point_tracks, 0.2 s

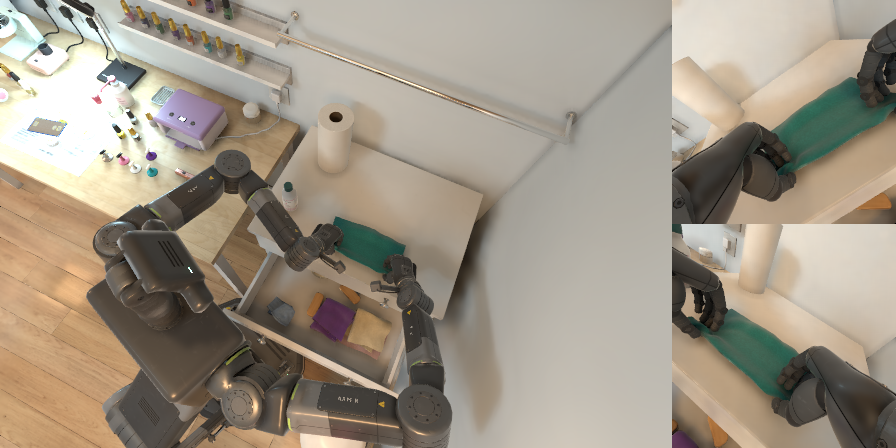R 156 145 1100, -26 25 93, 22 -92 31, 19, tips 15 30 124, 21 64 126, 4 64 125, -12 64 122, -28 65 109. L -4 71 1126, 12 38 92, -47 83 -29, 16, tips 15 -31 124, 21 -62 125, 4 -62 125, -12 -61 122, -27 -63 109. Base. Camera 1397, 5 -41 -91
0: (402.4, 264.4, 0.989)
1: (384.3, 276.0, 1.094)
2: (386.5, 263.8, 1.107)
3: (0.015, 0.030, 0.124)
4: (0.021, 0.064, 0.126)
5: (0.004, 0.064, 0.125)
6: (-0.012, 0.064, 0.122)
7: (-0.028, 0.065, 0.109)
10: (328.8, 232.0, 1.016)
11: (331.1, 250.3, 1.121)
12: (336.5, 240.7, 1.132)
13: (0.015, -0.031, 0.124)
14: (0.021, -0.062, 0.125)
15: (0.004, -0.062, 0.125)
16: (-0.012, -0.061, 0.122)
17: (-0.027, -0.063, 0.109)
base: (0.000, 0.000, 0.000)

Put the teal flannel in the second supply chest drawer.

0: (401.5, 265.9, 0.987)
1: (383.3, 278.5, 1.091)
2: (385.9, 264.2, 1.106)
3: (0.015, 0.025, 0.124)
4: (0.021, 0.068, 0.125)
5: (0.004, 0.068, 0.125)
6: (-0.012, 0.069, 0.122)
7: (-0.028, 0.071, 0.109)
10: (328.0, 233.6, 1.014)
11: (329.8, 252.8, 1.118)
12: (336.3, 241.2, 1.130)
13: (0.015, -0.027, 0.124)
14: (0.021, -0.067, 0.125)
15: (0.004, -0.067, 0.125)
16: (-0.012, -0.067, 0.122)
17: (-0.027, -0.069, 0.109)
